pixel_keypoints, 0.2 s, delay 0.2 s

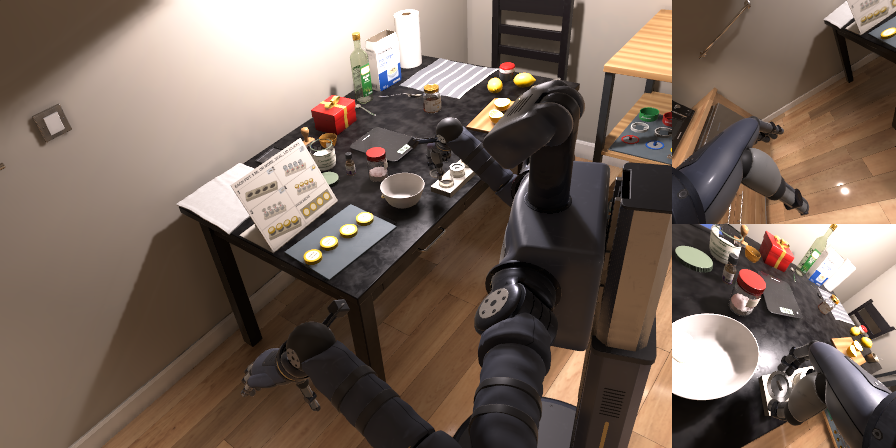R 315 -166 1814, 15 78 61, -14 -59 80, 43, tips 15 16 124, 24 74 125, 6 75 125, -10 41 64, -22 39 59. L -86 297 1026, 15 77 61, 84 23 -49, 96, tips 15 12 123, 21 -106 124, 4 -106 125, -13 -107 122, -28 -104 102. Base. Camera 1875, -15 -78 -61

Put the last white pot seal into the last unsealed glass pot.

R606372518611428520605414516t500502500i499499500m500499500r500500500l500500500 L436684500 B500500500
